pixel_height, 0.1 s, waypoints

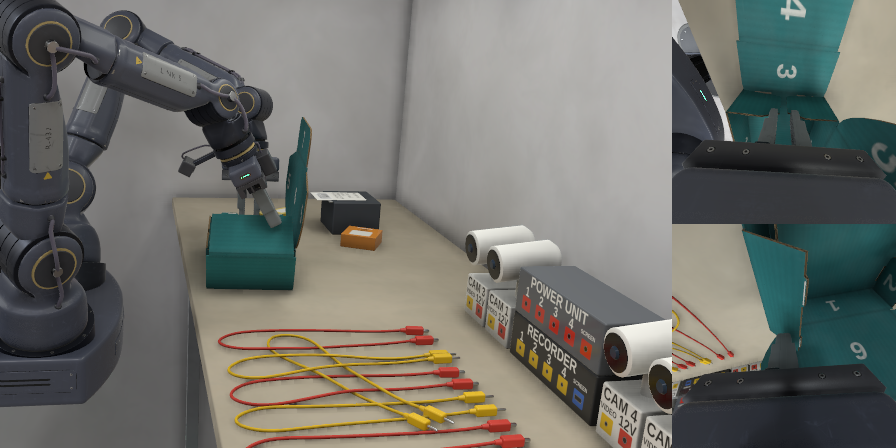R -85 335 1306, 47 87 18, -13 -13 98, 0. L -148 394 1532, 3 98 -18, 99 -1 14, 18. Base. Camera 466, 2 25 97, 100 -7 0

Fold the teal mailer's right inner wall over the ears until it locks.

R269217122488501484501 L248219066501500500502 B500500500
